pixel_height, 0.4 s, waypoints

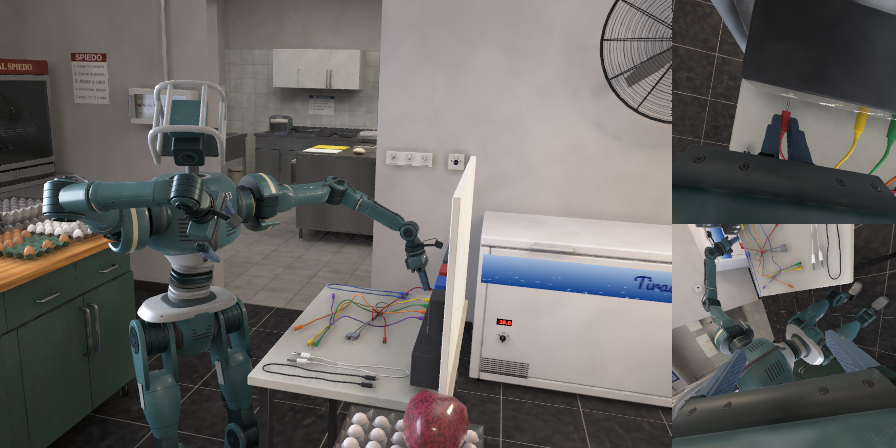R -256 360 1317, 18 62 76, -18 78 -60, 110. L 335 709 1963, 32 94 -9, -27 0 -96, 11. Base. Camera 771, 1 24 97, 100 -2 0

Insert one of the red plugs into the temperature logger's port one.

L428286062501499499490 B500500500
